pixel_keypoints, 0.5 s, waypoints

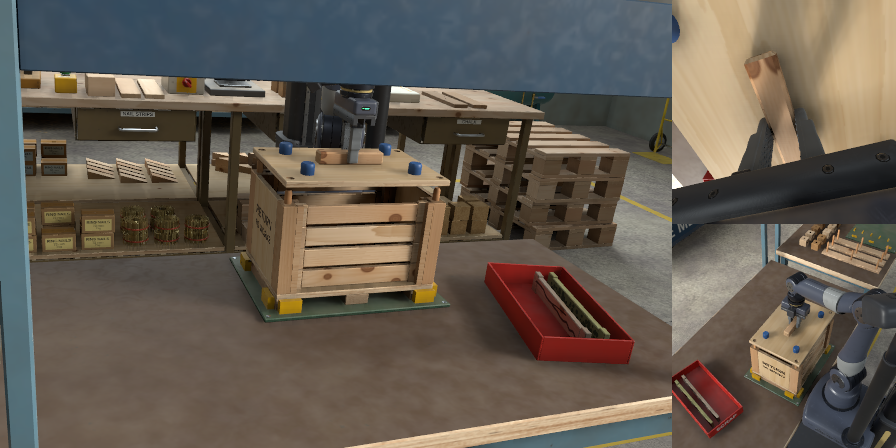R 27 -140 1444, -10 94 34, -35 -35 87, 26. Base. Camera 635, 10 -93 -34

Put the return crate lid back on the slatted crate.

R519310500516401504510394497 B500500500
